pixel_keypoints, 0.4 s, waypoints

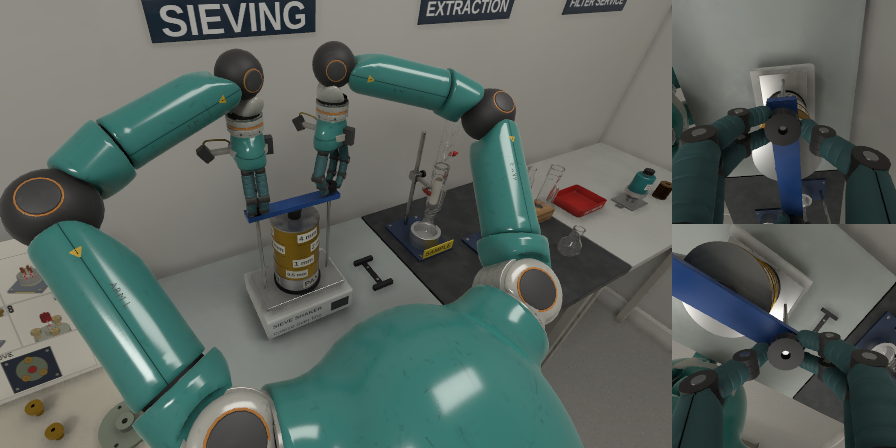R -15 -82 743, -5 78 62, 44 -54 72, 22, tips 0 -20 145, 12 19 146, -12 20 146. L -154 -40 682, -4 78 63, -35 -60 72, 23, tips 0 21 145, 12 -19 146, -12 -19 146. Base. Camera 729, 4 -78 -63

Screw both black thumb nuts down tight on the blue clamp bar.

R493358501484440518498439484t500514495i500490497m500490497 L413381500425462491415473509t500487495i500509498m500508498 B500500500
